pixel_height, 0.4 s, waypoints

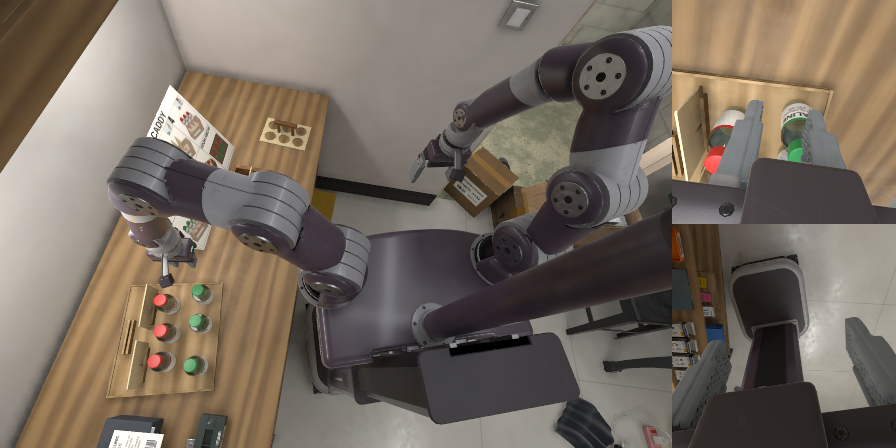R 341 685 478, 0 100 0, 99 0 13, 94. L -310 868 269, 0 100 1, 100 0 0, 34. Base. Camera 1019, 11 90 42, 99 -12 0

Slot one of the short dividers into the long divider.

R430174334500500500500 L152291153499496500506 B500500500
